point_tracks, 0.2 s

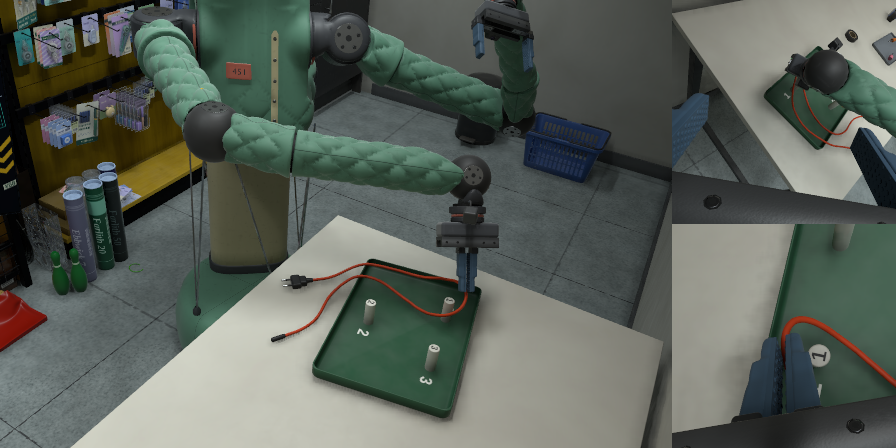R 251 118 1206, -2 100 -3, -100 -2 -9, 5. L 357 -350 1329, -4 94 -35, -93 -16 -33, 110. Camera 850, 7 -82 -56
0: (466.3, 222.2, 1.210)
1: (471.8, 284.7, 1.208)
2: (459.0, 284.5, 1.205)
10: (500.5, 11.1, 1.371)
11: (477.2, 49.9, 1.308)
12: (529.0, 65.0, 1.350)

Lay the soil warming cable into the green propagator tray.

0: (466.0, 231.5, 1.230)
1: (470.3, 293.0, 1.226)
2: (460.1, 292.9, 1.224)
10: (500.6, 11.3, 1.371)
11: (477.2, 50.0, 1.308)
12: (529.1, 65.1, 1.350)
